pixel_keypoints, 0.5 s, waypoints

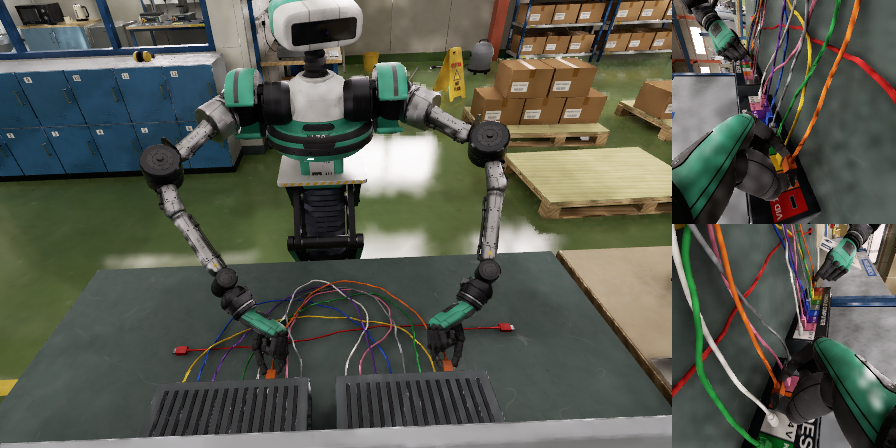R -145 326 828, 4 99 -15, 100 -4 -1, 7, tips 15 31 124, 17 61 126, 7 45 63, -10 43 56, -22 42 51. L 251 311 830, 3 99 -16, 100 -4 -2, 8, tips 14 -30 124, 15 -61 125, 7 -45 63, -10 -43 56, -22 -42 51. Base. Camera 795, -3 -81 -59

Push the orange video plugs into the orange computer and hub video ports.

R435632499431714499440713499t502515496i501485495m500500500r500500500l501501500 L605622500613702500605703500t502487496i502513496m500500500r500500500l500500500 B500500500
